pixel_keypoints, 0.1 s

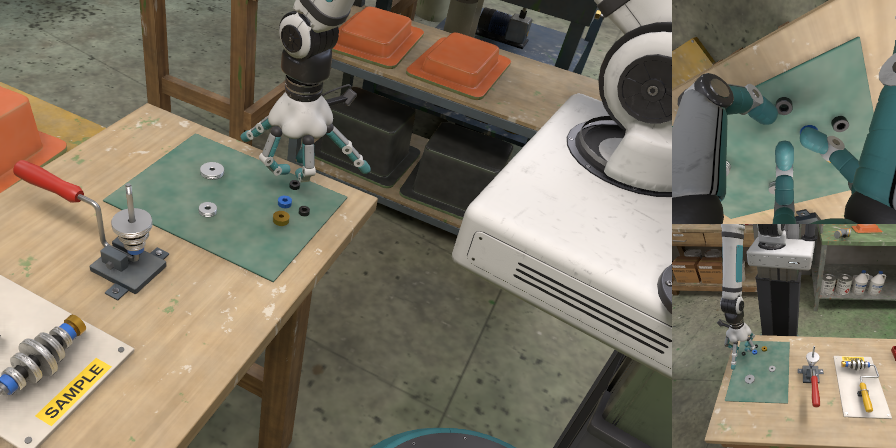R -69 -96 1129, -11 75 65, -30 59 -75, 30, tips 0 -23 133, 113 -37 129, 14 19 132, -13 19 132, -110 -36 132. Base. Camera 709, 12 -75 -65

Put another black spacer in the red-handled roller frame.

R465331502464408502455431502t500501500i499501501m500500500r499499500l497499496 B500500500
